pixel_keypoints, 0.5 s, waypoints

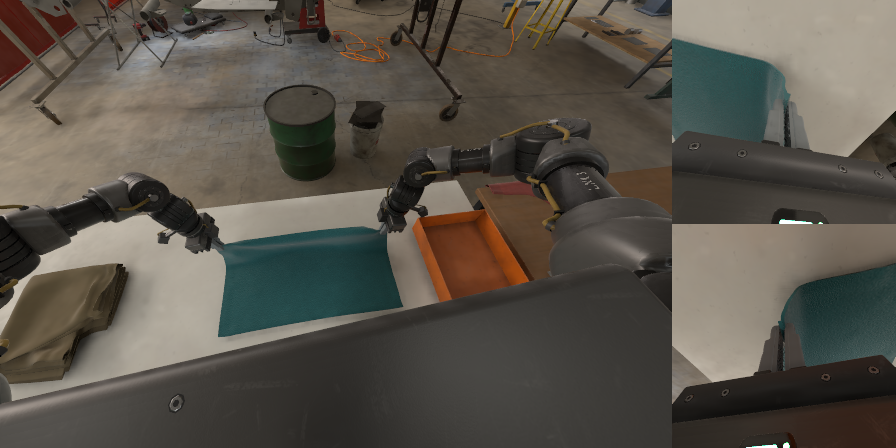R 166 21 790, -14 53 83, 15 84 -52, 5. L -386 74 744, 14 50 86, -15 -84 51, 4. Base. Head -12 58. Camera 778, 0 -53 -85

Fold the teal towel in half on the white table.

R565492428550517436552523443 L348528404377548417376553424 B500500500 E501500
